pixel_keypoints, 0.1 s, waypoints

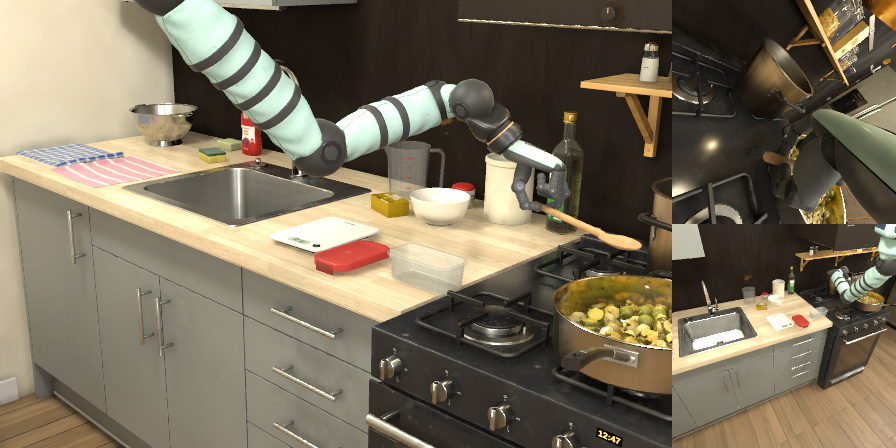R 368 -19 1484, 9 99 9, 99 -8 -11, 0, tips 15 36 107, 22 55 109, 5 45 62, -12 43 55, -28 40 51. Base. Camera 1530, 0 -96 -30

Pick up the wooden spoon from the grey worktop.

R701381500t507523487i499477479r500499501l500499500 B505477518
